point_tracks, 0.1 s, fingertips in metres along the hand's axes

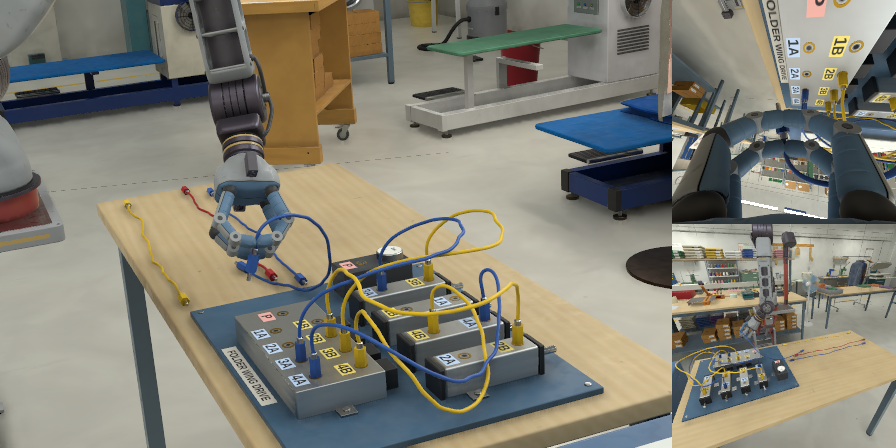R -114 42 1484, 13 89 -44, 96 -1 27, 0, tips 18 -5 131, 18 4 132, -18 7 130, -18 -7 130. Base. Camera 661, -7 -95 -31
0: (245.2, 177.8, 1.537)
1: (246.1, 253.0, 1.481)
2: (260.3, 252.8, 1.487)
3 thumb: (0.018, -0.005, 0.131)
4 index: (0.018, 0.004, 0.132)
5 middle: (-0.018, 0.007, 0.130)
6 ring: (-0.018, -0.007, 0.130)
base: (0.000, 0.000, 0.000)

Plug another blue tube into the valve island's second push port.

0: (260.9, 203.5, 1.529)
1: (262.1, 280.9, 1.476)
2: (276.5, 279.4, 1.478)
3 thumb: (0.018, 0.019, 0.108)
4 index: (0.018, -0.032, 0.094)
5 middle: (-0.018, -0.026, 0.097)
6 ring: (-0.018, 0.026, 0.097)
